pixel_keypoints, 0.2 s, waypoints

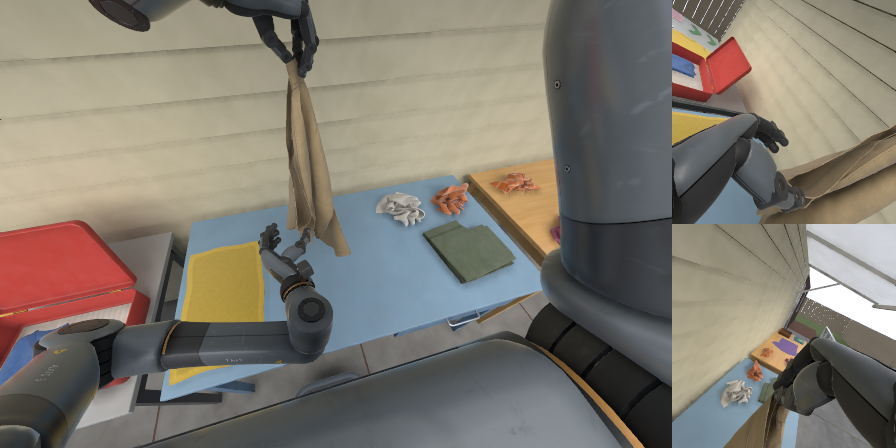R -69 -284 388, 17 33 93, 93 -38 -3, 0, tips 16 40 123, 24 49 124, 6 52 124, -13 48 121. L -109 20 528, 19 -65 73, 98 4 -22, 65, tips 17 -6 124, 27 -87 125, 6 -88 124, -16 -88 121. Base. Head -14 52. Camera 1685, 0 -62 -78

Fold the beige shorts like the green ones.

R427123497454257498465250499t505527487i499483492m500492496r500501500 L440550568476496556442493558t500501500i500499500m500500500r500500500 B500500500 E499500
